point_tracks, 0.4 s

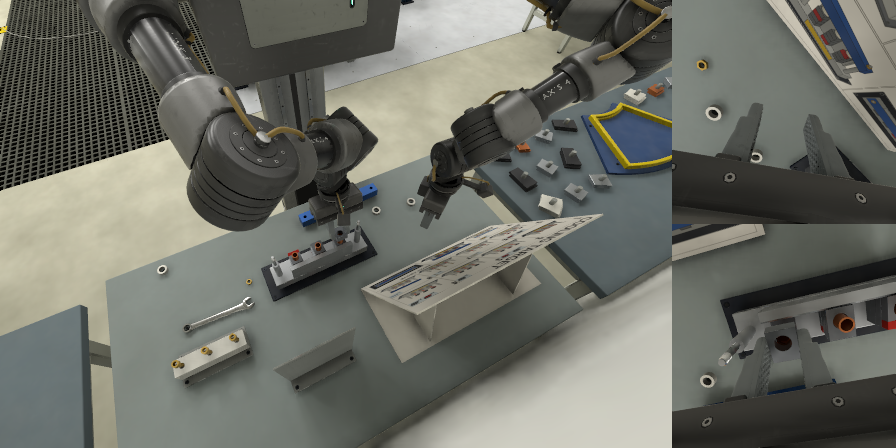R 8 18 737, 8 65 75, -90 37 -22, 27. L 233 -20 752, 1 53 85, -50 74 -46, 42. Base. Camera 741, -1 -53 -85
0: (334.1, 194.9, 0.646)
1: (346.9, 226.8, 0.742)
2: (329.5, 234.1, 0.731)
10: (442.0, 184.3, 0.650)
11: (423.6, 224.3, 0.738)
12: (432.5, 206.2, 0.766)
base: (0.000, 0.000, 0.000)

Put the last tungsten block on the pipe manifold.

0: (337.3, 202.1, 0.641)
1: (342.2, 230.7, 0.743)
2: (334.9, 233.8, 0.738)
10: (442.0, 184.3, 0.651)
11: (423.6, 224.3, 0.738)
12: (432.5, 206.2, 0.766)
